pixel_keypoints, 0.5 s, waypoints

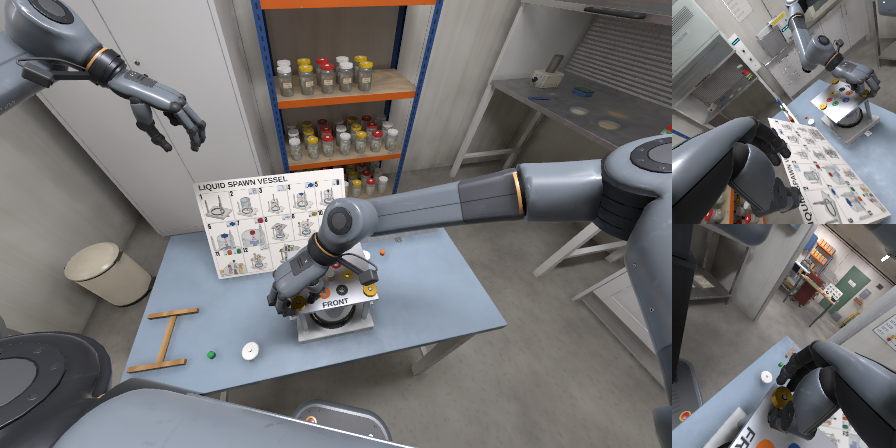R -76 163 489, -4 68 73, -92 25 -29, 32, tips 17 22 123, 26 70 124, 6 71 124, -13 42 59. L -330 -170 500, 0 67 74, -99 13 -11, 40, tips 16 -18 123, 26 -75 125, 6 -75 125, -13 -40 67. Base. Head 10 48. Camera 670, 0 -67 -74

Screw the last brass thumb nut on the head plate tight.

R455566508465596526461635472t500499500i500502500m500500500r500499507 L310285501328382500360377502t500501500i500500500m500500500r500500500 B500500500
